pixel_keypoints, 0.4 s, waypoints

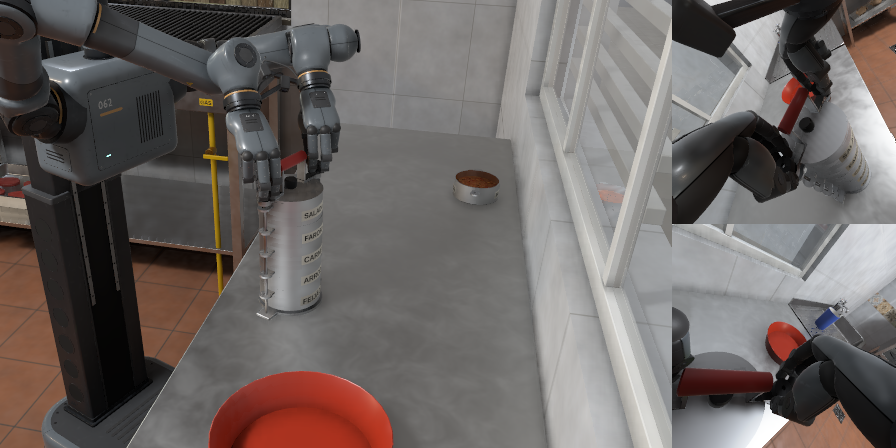R -125 -61 1148, -3 88 48, 37 46 -81, 20, tips 17 29 123, 25 66 124, 6 64 124, -13 42 57. L -43 -117 1258, -3 88 47, -30 -46 83, 20, tips 18 -28 123, 25 -64 124, 6 -65 124, -14 -42 57. Base. Camera 764, 3 -88 -47

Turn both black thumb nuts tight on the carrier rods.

R427349500423438501433454499t500499500i500501500m500502500r500500500 L478316499474400501481414498t500501500i500499500m500499500r500500500 B500500500
